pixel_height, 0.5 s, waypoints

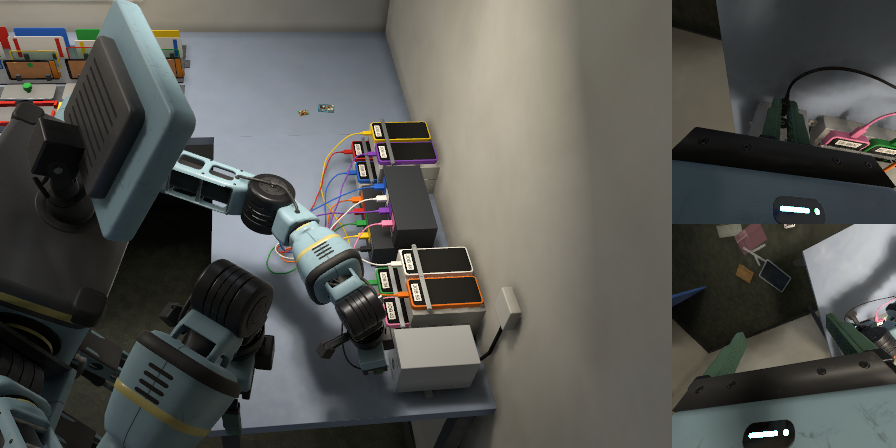R -75 802 414, 0 100 0, 7 0 100, 110. L 160 1135 640, 25 97 3, -13 0 99, 10. Base. Camera 1184, 5 74 67, 100 -7 0

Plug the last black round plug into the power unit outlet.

R240385382500500500500 L378362048500501500490 B500500500
